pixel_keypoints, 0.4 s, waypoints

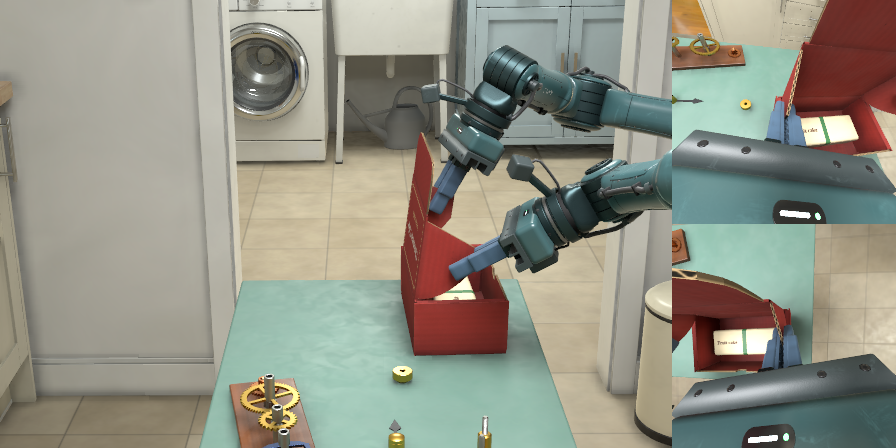R 143 -30 1510, -47 85 23, -20 -35 92, 3. L 157 55 1334, -82 45 36, 23 -32 92, 3. Base. Camera 642, -1 -94 -35

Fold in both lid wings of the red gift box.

R661383490607485494606475497 L714515535625565515628577512 B500500500
